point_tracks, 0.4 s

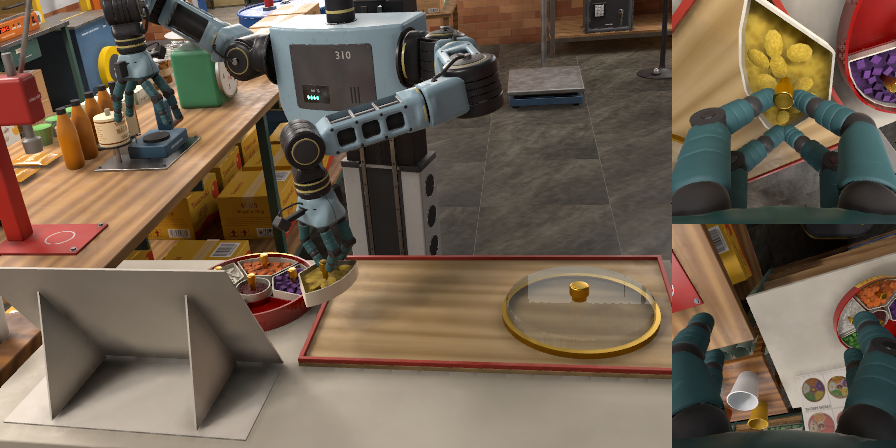R -393 -227 1613, 12 90 42, 88 10 -47, 112, tips 19 -66 131, 19 66 131, -19 66 131, -19 -66 131. L -7 59 1355, 22 85 48, -64 -25 73, 9, tips 18 12 129, 19 -13 130, -19 -5 130, -19 5 130. Base. Camera 751, -12 -90 -42
0: (133.3, 56.8, 1.563)
1: (122.5, 112.7, 1.644)
2: (170.9, 115.1, 1.582)
3: (0.019, -0.066, 0.131)
4: (0.019, 0.066, 0.131)
5: (-0.019, 0.066, 0.131)
6: (-0.019, -0.066, 0.131)
10: (315.5, 197.3, 1.297)
11: (326.0, 254.4, 1.365)
12: (336.5, 259.1, 1.344)
13: (0.018, 0.012, 0.129)
14: (0.019, -0.013, 0.130)
15: (-0.019, -0.005, 0.130)
16: (-0.019, 0.005, 0.130)
base: (0.000, 0.000, 0.000)

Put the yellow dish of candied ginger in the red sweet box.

0: (133.2, 56.7, 1.564)
1: (122.4, 112.7, 1.645)
2: (170.7, 115.0, 1.583)
10: (254.6, 202.4, 1.351)
11: (271.8, 258.2, 1.413)
12: (274.4, 262.8, 1.396)
13: (0.018, -0.017, 0.112)
14: (0.019, 0.029, 0.096)
15: (-0.019, 0.034, 0.093)
16: (-0.019, -0.035, 0.093)
